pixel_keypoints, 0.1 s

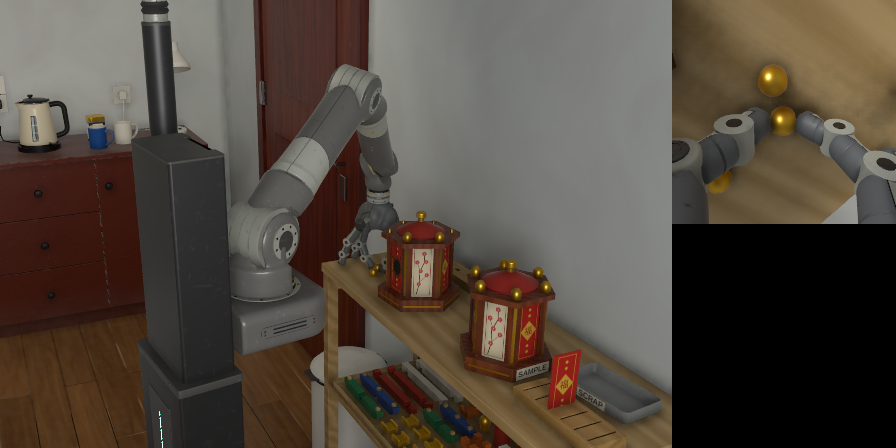R 111 104 2144, 0 95 33, -81 -19 56, 18, tips 0 -22 176, 30 94 176, 0 19 179, -30 94 176. Base. Camera 826, 0 -94 -33

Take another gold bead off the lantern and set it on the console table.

R541493500547558499533553501t500496500i500500500m500503500r500500500 B500500500
